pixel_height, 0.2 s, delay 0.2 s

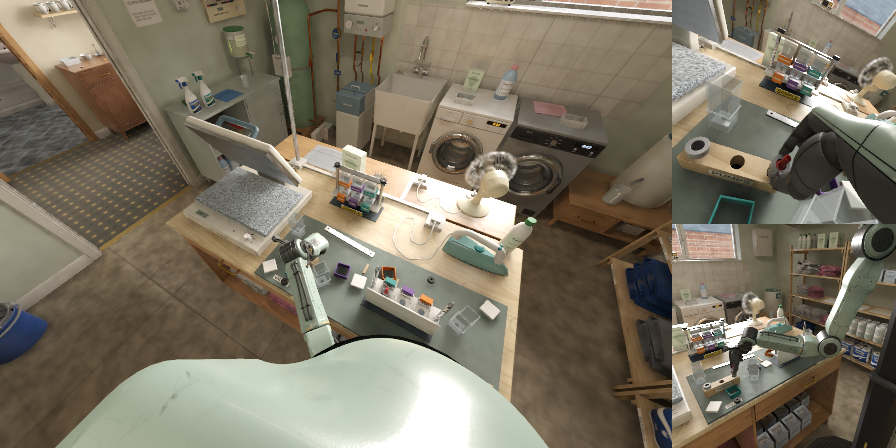R -103 840 529, -16 98 14, 64 0 77, 14, tips 18 31 148, 21 76 150, 8 52 79, -13 49 71. Base. Camera 944, 0 78 63, 100 0 0

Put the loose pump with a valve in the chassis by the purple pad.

R310251110500500500486t504518495i502481494m500501497r500502497 B500500500
